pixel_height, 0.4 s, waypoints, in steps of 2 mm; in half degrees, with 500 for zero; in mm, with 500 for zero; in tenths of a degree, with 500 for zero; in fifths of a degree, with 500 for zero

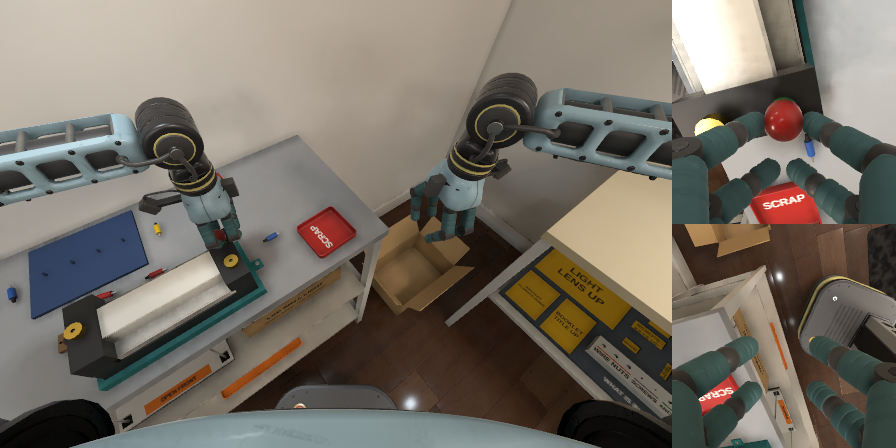R 174 411 287, -10 99 -4, 34 0 -94, 34, tips 19 -25 131, 19 25 131, -19 25 131, -19 -25 130. L -208 440 288, 0 100 0, -34 0 94, 22, tips 19 19 131, 19 -19 131, -19 -10 128, -19 10 128. Base. Head 0 55. Camera 1364, 0 82 57, 100 0 0

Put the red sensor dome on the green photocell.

R431222476500500500499t500500500i500500500m500500500r500500500 L225231461500500500485t500494498i500510497m500499500r500500500 B500500500
